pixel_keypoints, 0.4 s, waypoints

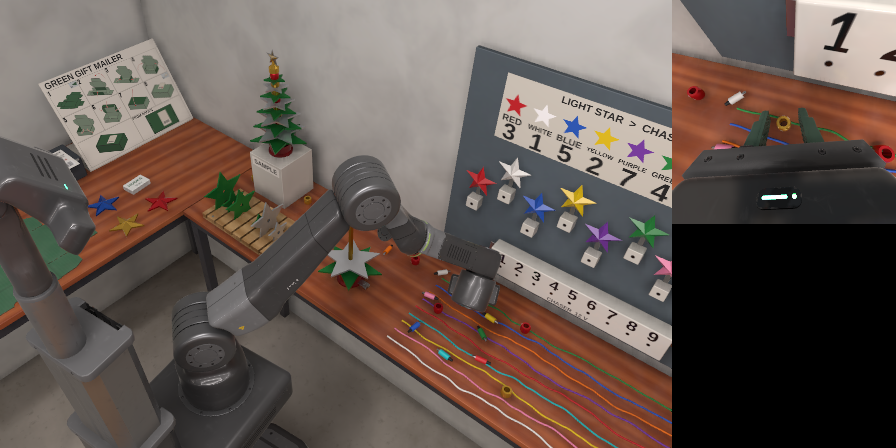R 345 159 1400, 25 7 97, 94 23 -26, 40. Base. Camera 1112, 0 -73 -68

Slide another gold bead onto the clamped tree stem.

R632607513621599512645608512 B500500500
